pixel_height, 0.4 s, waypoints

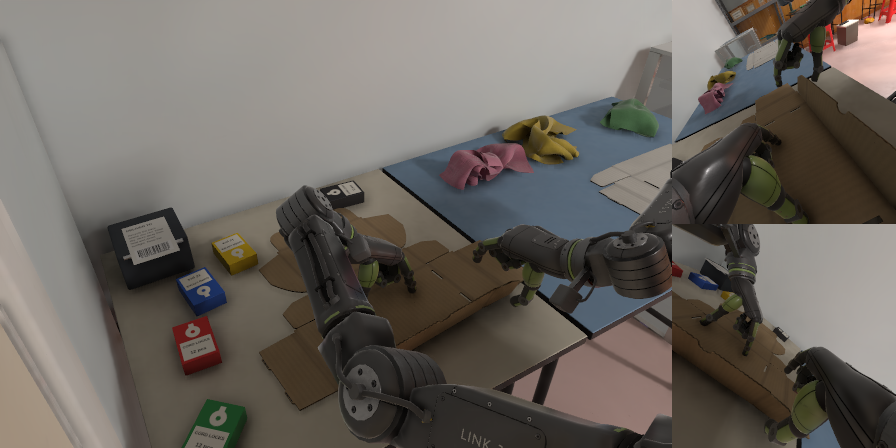R 236 556 610, -25 91 33, -55 -41 73, 48, tips 14 4 123, 15 90 124, 6 44 74, -10 41 66, -21 39 59. L 64 602 613, 14 98 -17, -83 2 -56, 71, tips 13 13 122, 13 -101 125, 7 -44 69, -10 -41 61, -21 -40 56. Base. Camera 616, -2 59 81, 100 3 0

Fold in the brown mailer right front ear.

R500275055494496495499t501500502i500500500m500500500r500500500l500500500 L388309000497500500485t502491503i502504501m500500503r500500502l500500502 B500500500
